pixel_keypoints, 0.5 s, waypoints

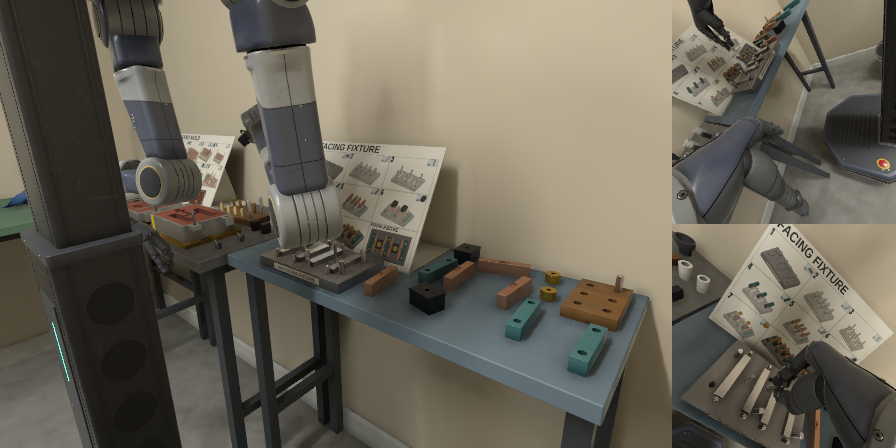R -67 -32 930, 4 96 29, 66 -25 71, 2, tips 14 36 124, 24 50 125, 6 55 125, -10 43 57, -22 41 52. L -464 106 961, 4 95 30, -100 4 1, 96, tips 15 12 123, 21 -106 124, 4 -106 125, -13 -107 122, -28 -104 102. Base. Camera 1203, -4 -95 -30

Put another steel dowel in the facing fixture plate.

R435425554438499554441497550t502508498i500500499m500496498r500500500l500500500 L296493500
